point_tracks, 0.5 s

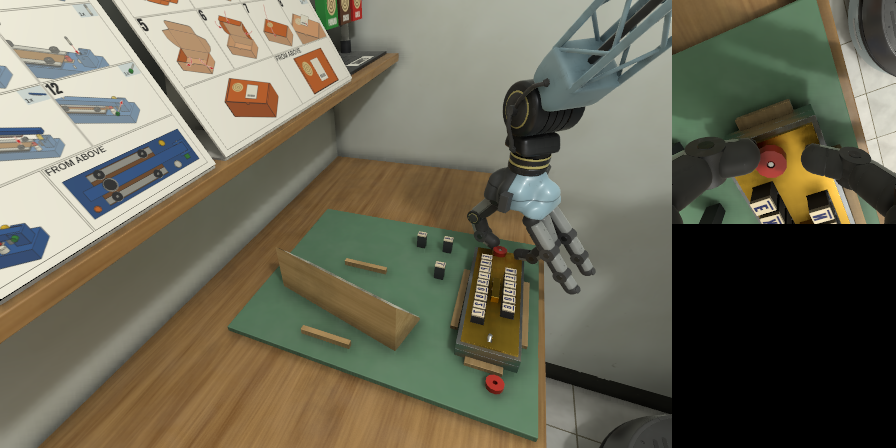R 329 53 691, 8 82 56, 66 38 -65, 29, tips 0 -30 159, 30 124 157, 0 23 160, -30 123 159. Camera 511, -8 -82 -56
0: (519.1, 196.4, 0.623)
1: (493.9, 245.0, 0.707)
2: (518.8, 256.1, 0.675)
3: (0.000, -0.030, 0.159)
4: (0.030, 0.124, 0.157)
5: (0.000, 0.023, 0.160)
6: (-0.030, 0.123, 0.159)

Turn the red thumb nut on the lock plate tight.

0: (504.8, 194.6, 0.635)
1: (482.9, 243.2, 0.717)
2: (504.8, 253.0, 0.688)
3: (0.000, -0.025, 0.158)
4: (0.030, 0.124, 0.158)
5: (0.000, 0.024, 0.160)
6: (-0.030, 0.125, 0.156)
